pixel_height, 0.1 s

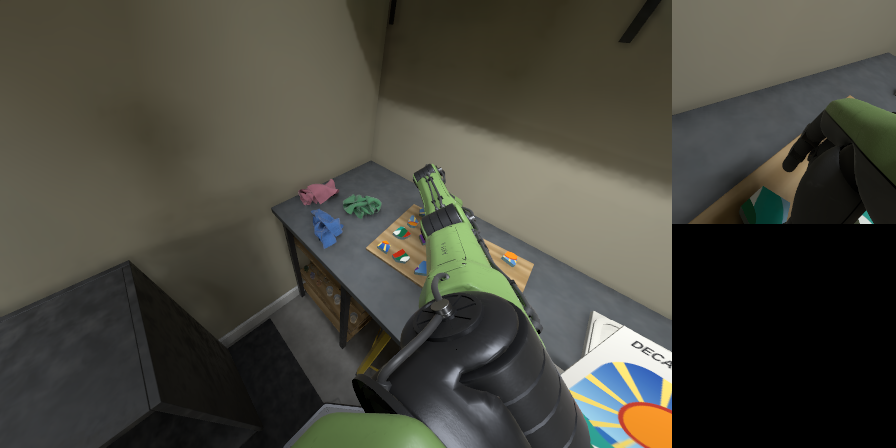R 411 585 628, 10 97 23, 94 -1 -35, 36, tips 15 12 124, 15 82 125, 6 43 74, -10 40 66. Base. Head -40 45. Camera 650, 0 71 71, 100 0 0

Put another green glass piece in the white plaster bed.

R442217052500500500499t500500500i500500500m500500499r500500500 B500500500 E501500
